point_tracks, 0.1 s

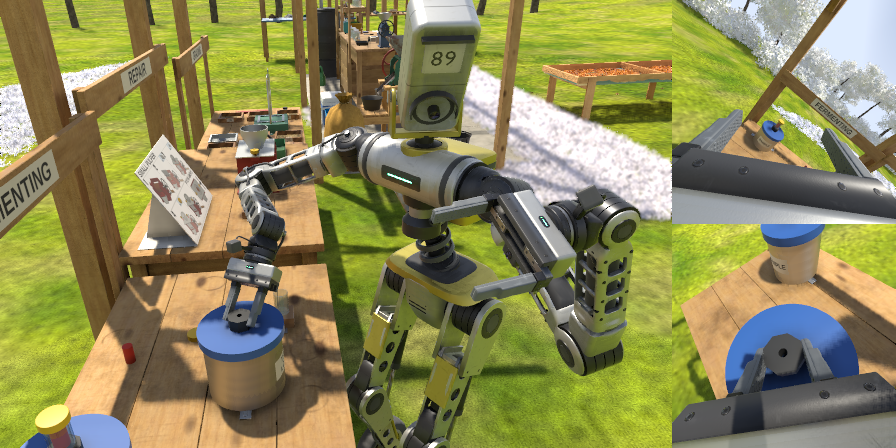R -204 199 1081, -25 92 -29, -93 -15 35, 48. L 154 34 630, -96 20 -19, -28 -75 60, 110. Base. Camera 828, -3 -90 -44
0: (255.6, 263.5, 1.116)
1: (252.6, 320.7, 1.070)
2: (225.1, 313.9, 1.093)
10: (545.9, 230.5, 0.653)
11: (439.1, 211.2, 0.669)
12: (483.8, 294.3, 0.591)
base: (0.000, 0.000, 0.000)

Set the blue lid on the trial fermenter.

0: (255.7, 263.8, 1.116)
1: (250.6, 320.4, 1.072)
2: (227.2, 314.6, 1.092)
10: (545.9, 230.7, 0.653)
11: (439.1, 211.4, 0.669)
12: (483.8, 294.5, 0.591)
